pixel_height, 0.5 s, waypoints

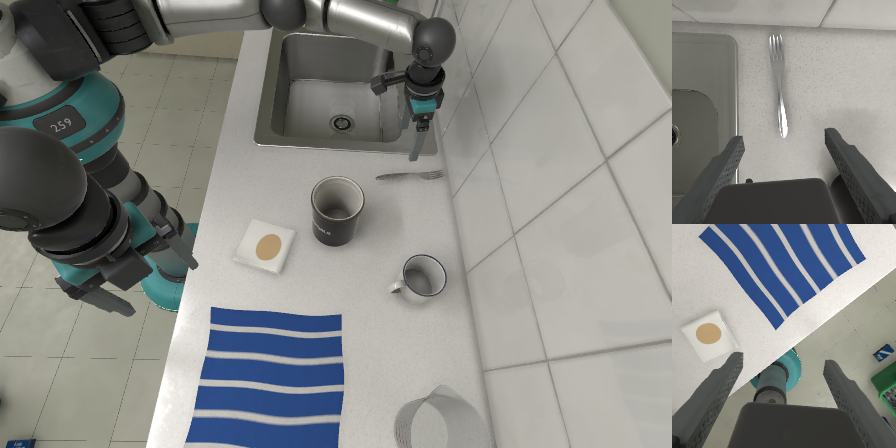R -200 427 132, 0 100 0, -72 0 -70, 80. L 199 545 507, 10 99 3, 12 1 -99, 80. Camera 698, 6 88 47, 100 -7 0

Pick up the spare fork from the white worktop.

R171293225 L403152107
